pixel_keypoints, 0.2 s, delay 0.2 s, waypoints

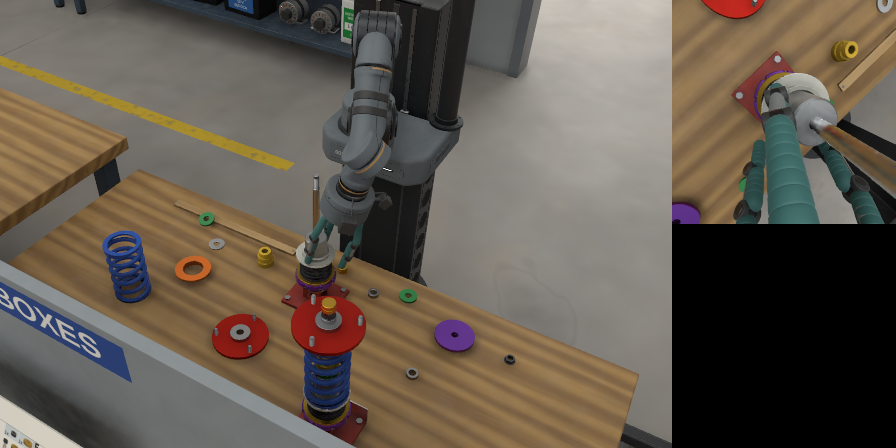R -22 62 1474, -26 65 71, -85 -51 15, 71. Base. Camera 1159, 2 -76 -65

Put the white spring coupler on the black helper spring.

R504494506506562506472533505 B500501500
